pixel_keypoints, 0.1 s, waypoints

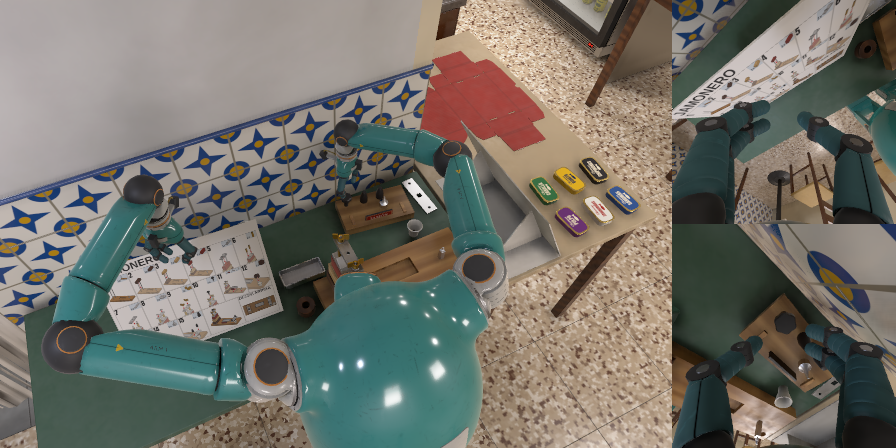R 32 -116 1550, 1 54 84, 34 -79 51, 47, tips 0 -33 145, 12 31 146, -12 31 146. L -369 75 1164, 0 57 82, 97 20 -14, 30, tips 0 24 145, 12 -23 147, -12 -23 147. Base. Camera 1336, -1 -57 -82

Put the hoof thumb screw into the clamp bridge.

R510409510505461508513433511t500500500i500500500m500500500 L325503500349550500331545499t500500500i500500500m500501500 B500500500
